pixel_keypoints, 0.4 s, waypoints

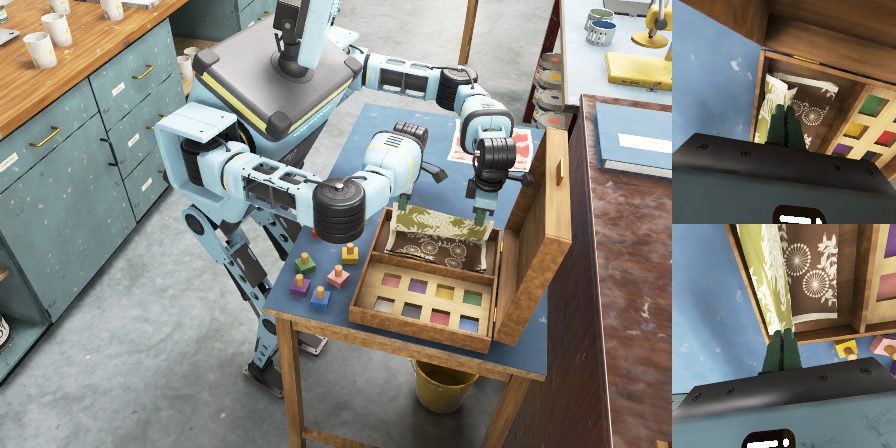R 168 -49 1361, 2 67 74, -27 72 -64, 2. L 350 -10 1318, 2 68 73, -28 71 -65, 2. Base. Camera 996, 0 -74 -67

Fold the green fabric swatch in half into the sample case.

R566432496564476501562488498 L648452499639512497640499501 B500500500
